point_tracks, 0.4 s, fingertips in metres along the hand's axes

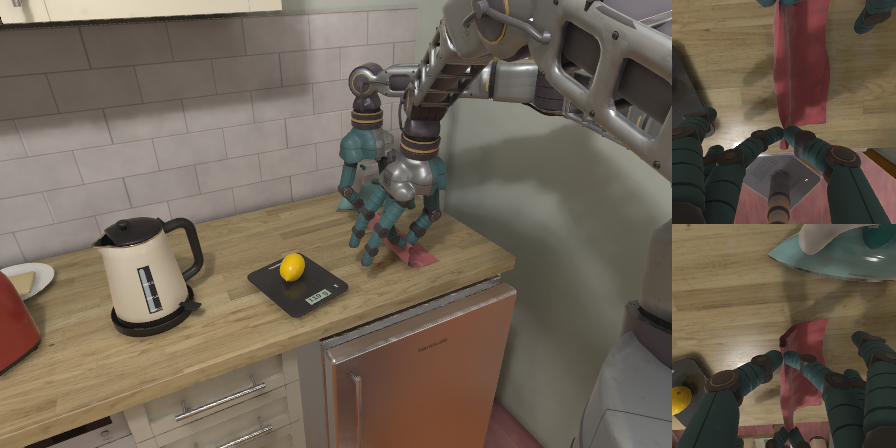R 90 -55 1223, 3 88 48, 93 -20 30, 0, tips 0 -16 232, 37 124 232, 0 11 235, -37 124 232. L 175 33 1053, -2 81 58, 93 -20 31, 0, tips 0 15 233, 37 -124 233, 0 -12 236, -37 -124 233. Camera 640, -3 -88 -48
0: (366.0, 164.9, 1.166)
1: (362.8, 204.6, 1.220)
2: (369.0, 203.3, 1.226)
3 thumb: (0.000, -0.016, 0.232)
4 index: (0.037, 0.124, 0.232)
5 middle: (0.000, 0.011, 0.235)
6 ring: (-0.037, 0.124, 0.232)
10: (411.1, 195.5, 0.983)
11: (408.6, 235.5, 1.056)
12: (401.6, 237.2, 1.050)
13 thumb: (0.000, 0.015, 0.233)
14 index: (0.037, -0.124, 0.233)
15 middle: (0.000, -0.012, 0.236)
16 ring: (-0.037, -0.124, 0.233)

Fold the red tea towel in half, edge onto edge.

0: (353.8, 182.9, 1.174)
1: (350.9, 221.3, 1.229)
2: (357.1, 220.0, 1.235)
3 thumb: (0.000, 0.008, 0.220)
5 middle: (0.000, -0.024, 0.216)
10: (395.9, 216.9, 0.992)
11: (394.4, 255.1, 1.065)
12: (387.3, 256.9, 1.059)
13 thumb: (0.000, -0.010, 0.221)
15 middle: (0.000, 0.026, 0.216)
16 ring: (-0.037, -0.123, 0.233)
